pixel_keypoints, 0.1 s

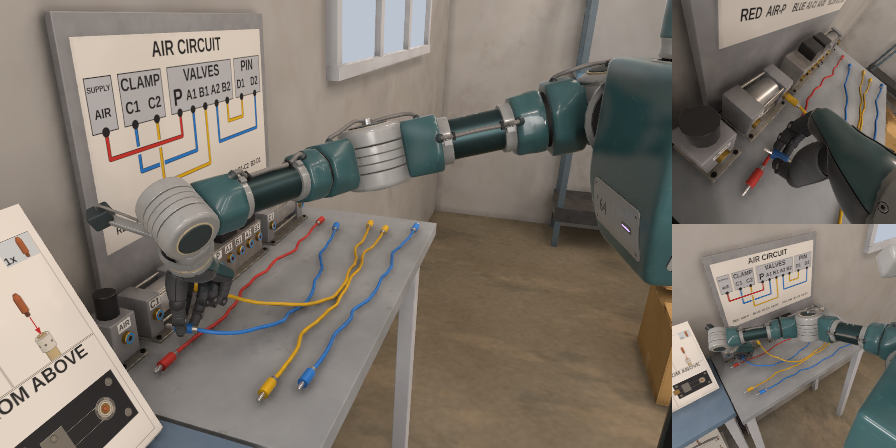R -215 141 743, -19 93 31, 12 -29 95, 8, tips 15 36 124, 24 59 125, 6 59 125, -10 42 56, -22 42 51. Base. Camera 454, 0 -93 -37

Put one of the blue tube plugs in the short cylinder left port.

R356529508344646517351637505t503519493i498491496m500490496r500500500l501499501 B500500500
